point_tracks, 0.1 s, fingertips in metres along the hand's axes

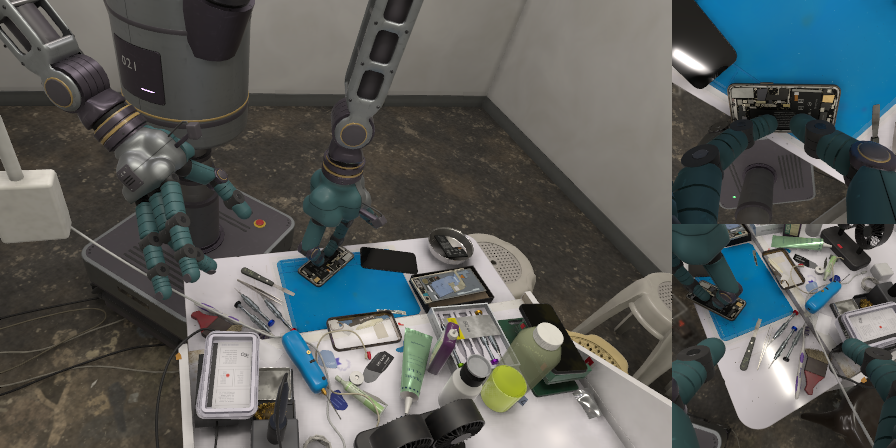R -214 17 863, 61 71 34, -18 54 -82, 149, tips 0 -90 232, 37 164 206, 0 87 234, -37 164 207. L -27 66 1071, -17 73 66, -60 46 -66, 14, tips 0 22 231, 37 -165 206, 0 -21 234, -37 -164 207. Camera 789, 16 -72 -67
0: (176.6, 185.0, 0.823)
1: (238.6, 208.8, 0.932)
2: (204.1, 258.8, 0.793)
3 thumb: (0.000, -0.090, 0.232)
4 index: (0.037, 0.164, 0.206)
5 middle: (0.000, 0.087, 0.234)
6 ring: (-0.037, 0.164, 0.207)
10: (331.6, 213.3, 0.991)
11: (318.9, 254.7, 1.059)
12: (327.8, 247.4, 1.082)
13 thumb: (0.000, 0.022, 0.231)
14 index: (0.037, -0.165, 0.206)
15 middle: (0.000, -0.021, 0.234)
16 ring: (-0.037, -0.164, 0.207)

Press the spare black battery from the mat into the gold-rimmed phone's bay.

0: (176.8, 185.3, 0.823)
1: (238.8, 209.0, 0.932)
2: (204.1, 259.2, 0.793)
3 thumb: (0.000, -0.091, 0.232)
4 index: (0.037, 0.165, 0.207)
10: (330.4, 217.3, 1.000)
11: (319.5, 256.7, 1.072)
12: (325.4, 251.9, 1.087)
13 thumb: (0.000, 0.017, 0.230)
14 index: (0.037, -0.157, 0.212)
15 middle: (0.000, -0.011, 0.231)
16 ring: (-0.037, -0.157, 0.213)
